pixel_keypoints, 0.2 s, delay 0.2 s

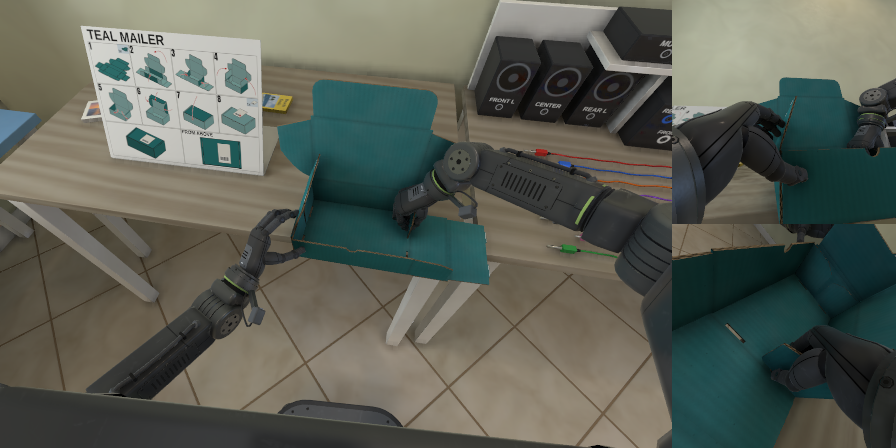R 162 3 703, 14 56 81, -99 3 15, 0, tips 15 33 104, 18 44 105, 3 42 103, -10 39 101, -20 41 91. L -76 18 611, 80 -30 52, 13 93 33, 61, tips 14 -3 105, 18 -81 105, 3 -73 105, -10 -73 102, -23 -75 92. Base. Head 5 55. Camera 1397, 0 -57 -82

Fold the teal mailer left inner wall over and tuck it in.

R573453515576505511567505511t500520491i499489495m500498499r501499500l498500500 L408521491463532506467488519t499492500i500505501m500502500r500503500l500502500 B500500500
